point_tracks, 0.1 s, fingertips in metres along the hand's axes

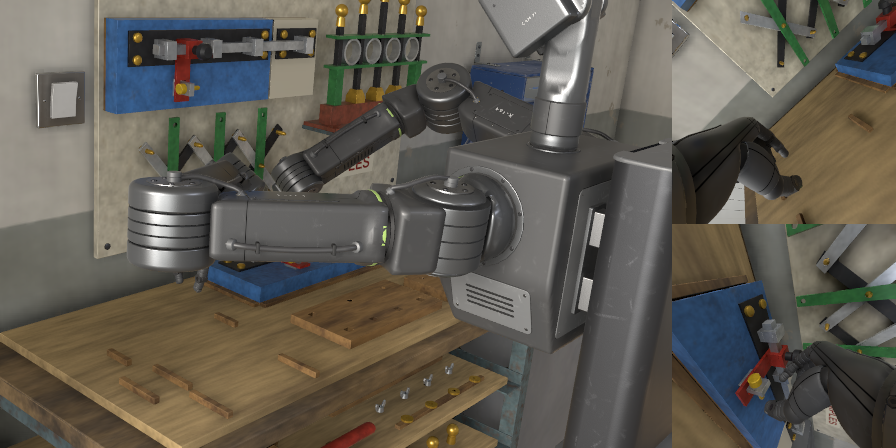R -78 27 1649, 38 64 67, -75 -21 63, 18, tips 14 17 105, 13 59 106, 6 37 57, -8 34 51, -18 33 46. L -225 86 1331, -9 95 30, 76 26 -59, 16, tips 13 -19 105, 13 -60 106, 5 -36 62, -8 -33 56, -18 -33 50. Base. Camera 636, 9 -95 -30
0: (266.1, 194.9, 1.569)
1: (300.7, 239.4, 1.637)
2: (286.4, 234.9, 1.661)
3 thumb: (0.014, 0.017, 0.105)
4 index: (0.013, 0.059, 0.106)
5 middle: (0.006, 0.037, 0.057)
6 ring: (-0.008, 0.034, 0.051)
7 little: (-0.018, 0.033, 0.046)
10: (190.7, 204.0, 1.295)
11: (195.6, 282.9, 1.320)
12: (179.8, 275.9, 1.342)
13 thumb: (0.013, -0.019, 0.105)
14 index: (0.013, -0.060, 0.106)
15 middle: (0.005, -0.036, 0.062)
16 ring: (-0.008, -0.033, 0.056)
17 little: (-0.018, -0.033, 0.050)
base: (0.000, 0.000, 0.000)

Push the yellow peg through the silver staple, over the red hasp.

0: (286.7, 177.0, 1.555)
1: (312.8, 230.7, 1.614)
2: (298.1, 226.1, 1.637)
3 thumb: (0.013, 0.019, 0.105)
4 index: (0.012, 0.060, 0.105)
5 middle: (0.006, 0.037, 0.059)
6 ring: (-0.009, 0.033, 0.052)
7 little: (-0.018, 0.032, 0.049)
10: (190.9, 203.9, 1.295)
11: (195.7, 282.8, 1.320)
12: (180.1, 275.8, 1.341)
15 middle: (0.005, -0.037, 0.061)
16 ring: (-0.009, -0.033, 0.056)
17 little: (-0.017, -0.033, 0.049)
base: (0.000, 0.000, 0.001)
